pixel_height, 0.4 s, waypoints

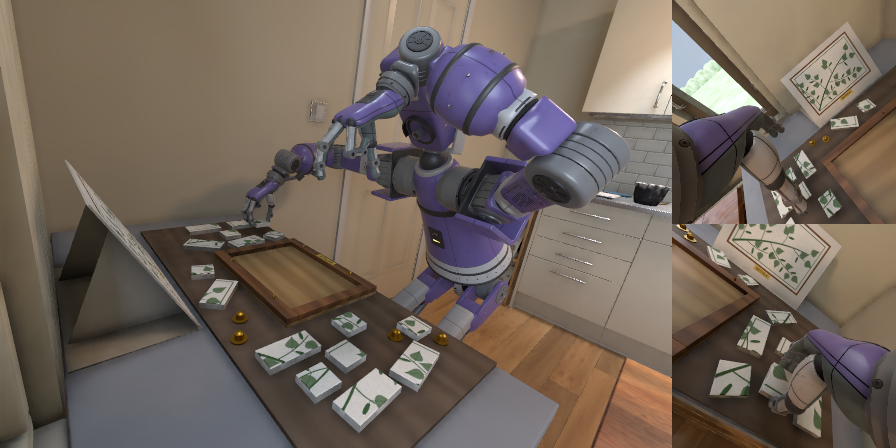R -219 330 1015, 0 100 0, -75 0 -66, 45, tips 15 17 125, 24 76 125, 7 76 125, -10 41 57. L 31 72 546, 0 100 0, 84 0 54, 96, tips 15 12 123, 23 -106 124, 6 -106 125, -10 -40 66. Base. Camera 383, 3 30 95, 99 -11 0

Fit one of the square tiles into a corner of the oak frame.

R259219055500500500486t500512499i500494499m500494499r499501499 Lt500500500i500500500m500500500r500500500 B500500500
